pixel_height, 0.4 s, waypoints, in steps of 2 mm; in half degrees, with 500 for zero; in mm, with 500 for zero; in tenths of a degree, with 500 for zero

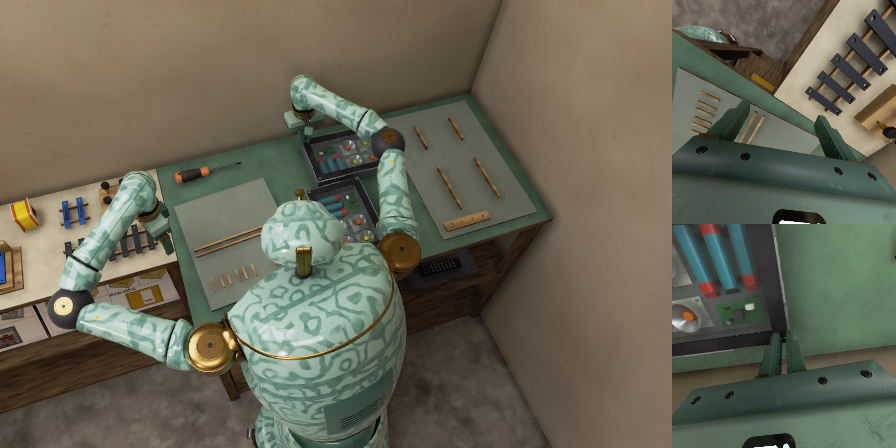R -36 1283 1118, 1 100 1, -92 1 -40, 8. L -403 1222 713, 0 100 0, -67 0 74, 90. Base. Camera 2138, 4 85 53, 100 -5 0

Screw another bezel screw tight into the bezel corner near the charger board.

R303138428501604501499 L158237458 B500500500
